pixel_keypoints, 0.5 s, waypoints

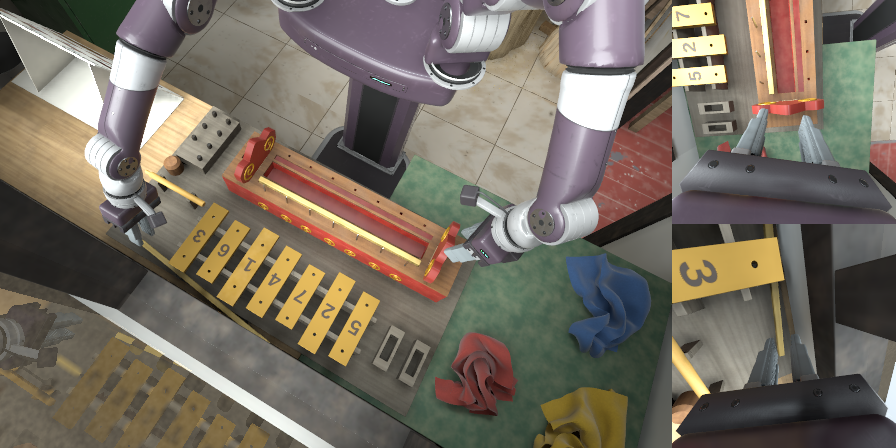R -409 21 830, -18 60 78, -47 65 -60, 21. L 232 38 726, -28 21 94, 69 -63 35, 45. Base. Camera 1675, 5 -35 -93

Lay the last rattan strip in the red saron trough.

R310489518329524521314543525 L669511500634513500614547500 B500500500
